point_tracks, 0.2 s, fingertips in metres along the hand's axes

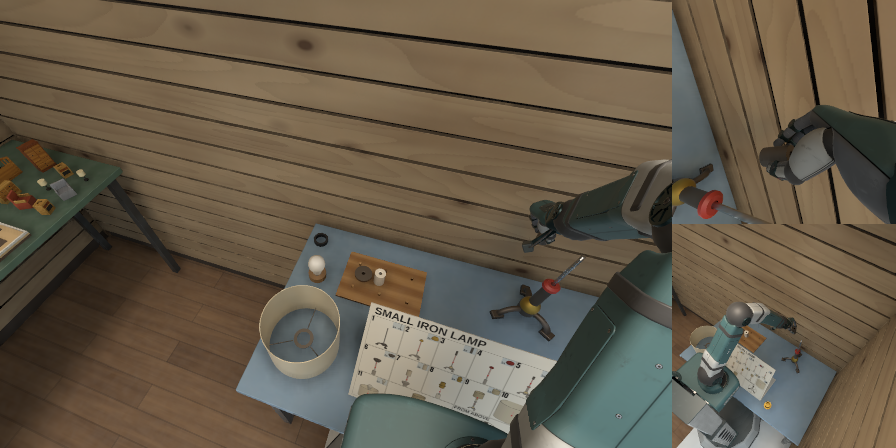R 516 23 782, 47 55 69, -2 -77 63, 21, tips 16 28 124, 24 63 125, 6 64 125. Base. Camera 1693, 0 -63 -78
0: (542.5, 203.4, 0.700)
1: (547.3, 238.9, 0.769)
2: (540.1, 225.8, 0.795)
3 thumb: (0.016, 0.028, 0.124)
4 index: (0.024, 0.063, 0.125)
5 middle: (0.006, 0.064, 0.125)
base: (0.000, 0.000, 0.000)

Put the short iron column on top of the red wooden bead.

0: (571.6, 203.4, 0.662)
1: (572.7, 239.8, 0.733)
2: (568.2, 230.9, 0.749)
3 thumb: (0.016, 0.046, 0.119)
4 index: (0.022, 0.054, 0.123)
5 middle: (0.006, 0.056, 0.122)
